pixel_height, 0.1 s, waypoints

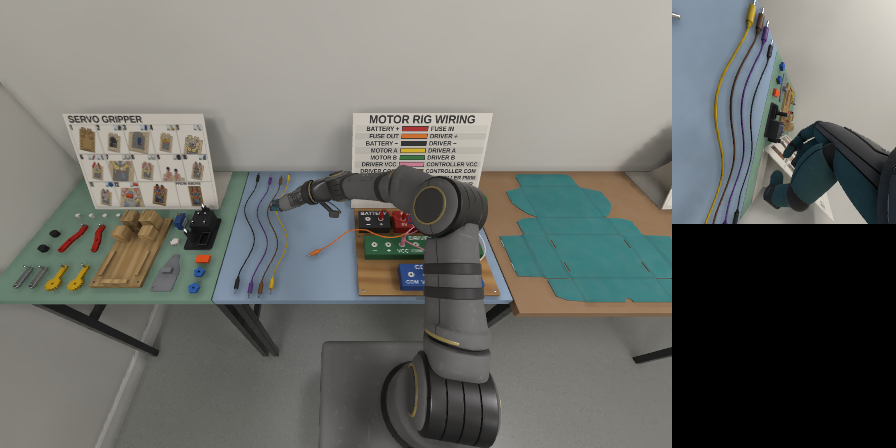R -157 593 545, -44 64 64, -86 -7 -51, 12, tips 14 22 91, 14 56 92, 5 36 63. Base. Head 0 52. Camera 700, 0 79 62, 100 0 0

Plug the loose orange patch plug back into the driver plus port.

R293212099464534510501t500500500i500500500m500500501 B499500500 E499500
